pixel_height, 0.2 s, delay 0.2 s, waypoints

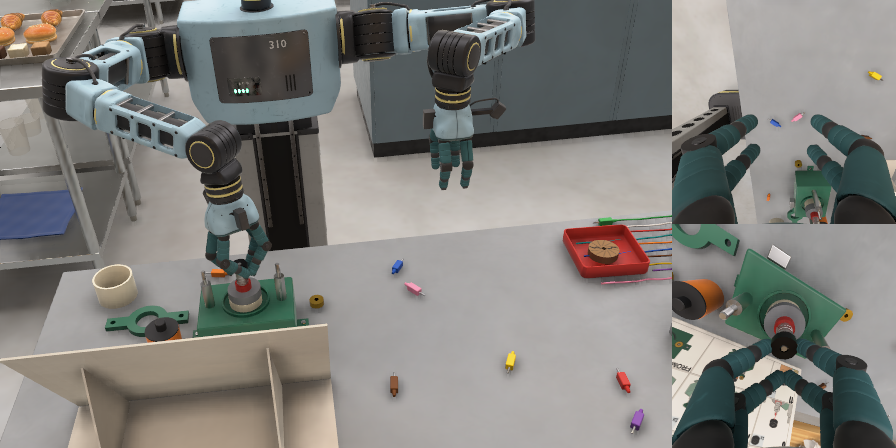R -201 727 929, 9 99 -14, 83 0 56, 20, tips 19 -18 130, 19 18 131, -19 5 127, -19 -6 127. L 165 649 1081, 0 100 0, 8 0 -100, 54, tips 19 35 131, 19 -35 131, -19 -35 131, -19 34 131. Base. Camera 885, -3 57 82, 100 6 0

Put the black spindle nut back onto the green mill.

R238269158500567500486t500516494i500475489m500489494r500511495 L449170236500499499501t500499500i500500500m500500500r500499500 B500499500
